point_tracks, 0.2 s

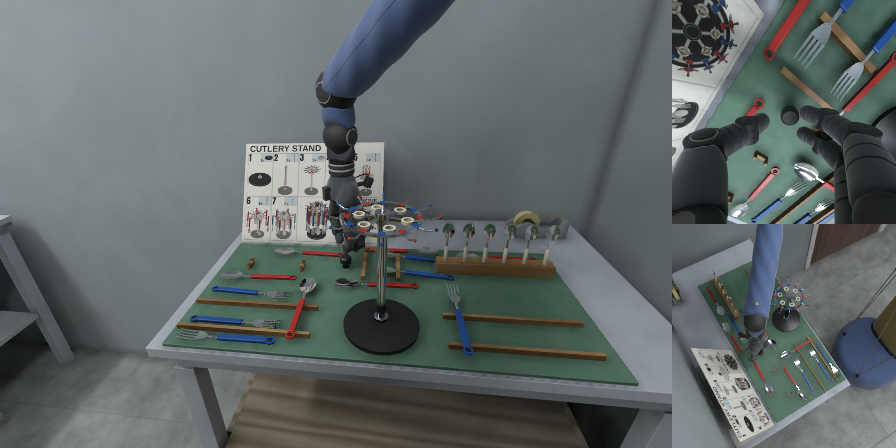R 23 43 870, 5 90 43, 45 37 -82, 35, tips 0 -30 176, 15 28 178, -15 28 178. Base. Camera 504, -5 -89 -44
0: (341.9, 195.7, 0.818)
1: (338.9, 235.8, 0.892)
2: (349.2, 244.8, 0.847)
3: (0.000, -0.030, 0.176)
4: (0.015, 0.028, 0.178)
5: (-0.015, 0.028, 0.178)
base: (0.000, 0.000, 0.000)

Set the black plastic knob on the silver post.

0: (342.6, 198.9, 0.820)
1: (339.6, 238.3, 0.895)
2: (349.9, 247.6, 0.850)
3: (0.000, -0.029, 0.176)
5: (-0.015, 0.027, 0.178)
